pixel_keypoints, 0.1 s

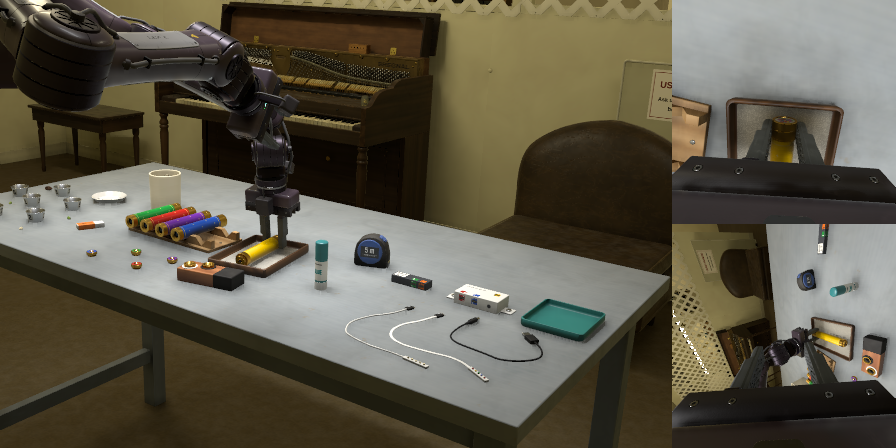R -101 -166 1405, 31 28 91, -31 93 -18, 50. L -135 37 1791, 2 92 39, 90 15 -41, 29. Camera 578, 3 -96 -29

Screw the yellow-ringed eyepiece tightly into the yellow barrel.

R413311500448327500434383500 L435448500452528498425520502
